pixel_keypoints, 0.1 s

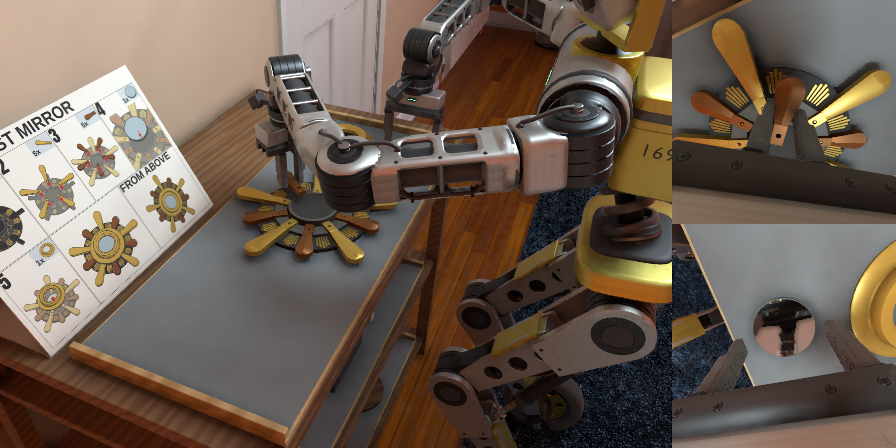R 158 -172 1262, -4 83 55, -91 -26 33, 90. L -85 -88 1129, 0 80 60, 84 -33 44, 23. Base. Camera 1457, 1 -80 -60

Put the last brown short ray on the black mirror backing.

R579298500 L452342523459423518450427527 B500500500
